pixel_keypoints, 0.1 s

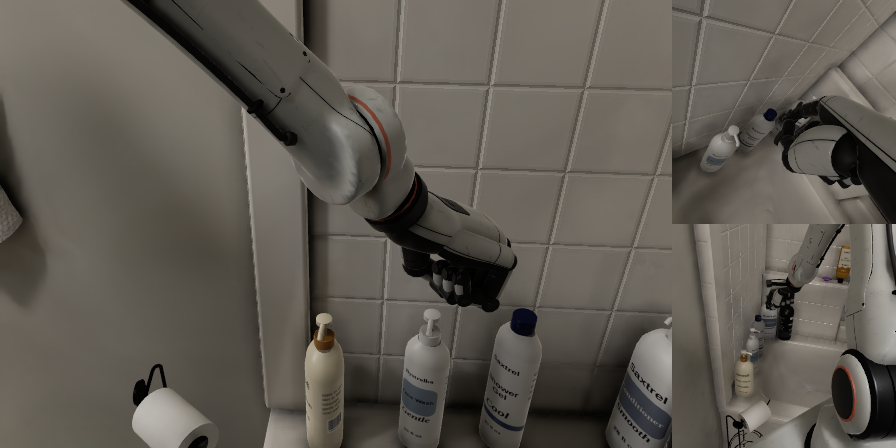R 120 105 739, 1 84 54, 90 -25 37, 0, tips 46 111 134, 41 156 172, 8 57 91, -14 54 83, -31 53 77. Camera 857, 0 -85 -53

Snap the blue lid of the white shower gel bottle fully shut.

R602508493585639493599631493t500500500i500500500m500500500r500500500l500500500
